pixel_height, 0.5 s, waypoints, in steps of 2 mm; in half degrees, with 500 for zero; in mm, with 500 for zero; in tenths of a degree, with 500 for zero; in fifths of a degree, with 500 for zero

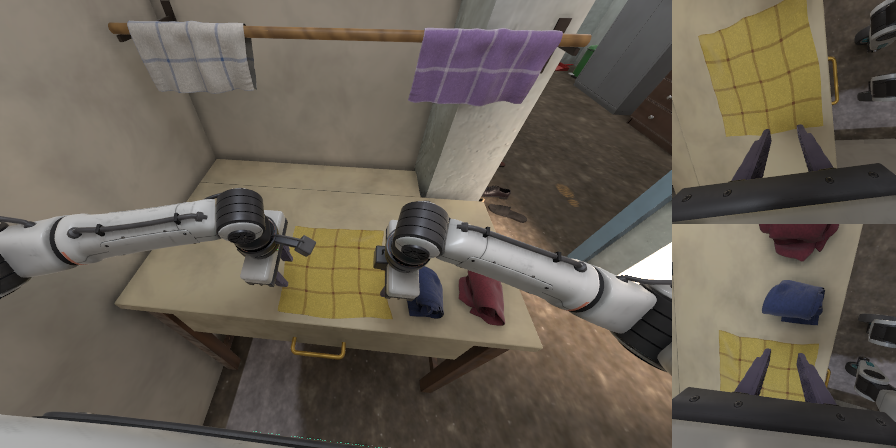R 113 504 277, 1 97 25, -10 25 -96, 48. L -118 505 302, 5 97 25, -10 25 -96, 48. Base. Head 6 49. Camera 1358, 0 75 66, 100 0 0

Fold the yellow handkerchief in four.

R383255418471500501500 L291247418472499506500 B500500500
